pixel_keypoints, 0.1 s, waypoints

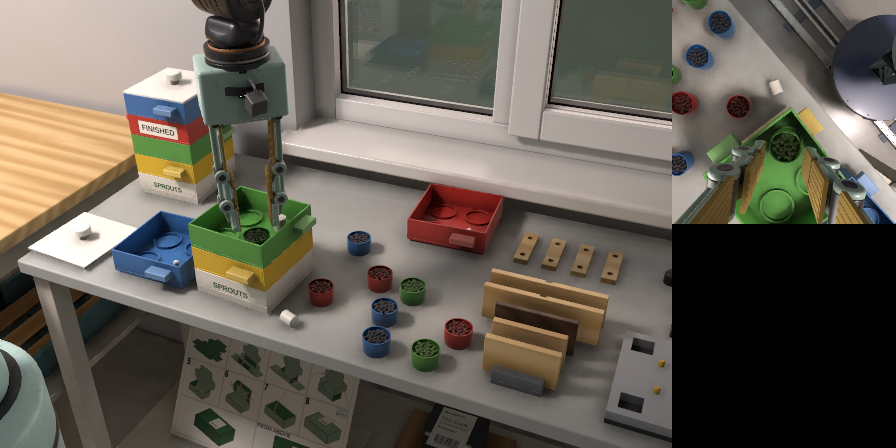R -126 -21 1150, 3 85 52, -97 16 -20, 46. Base. Camera 739, -3 -85 -52

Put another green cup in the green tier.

R437354484466457487420468486 B500500500
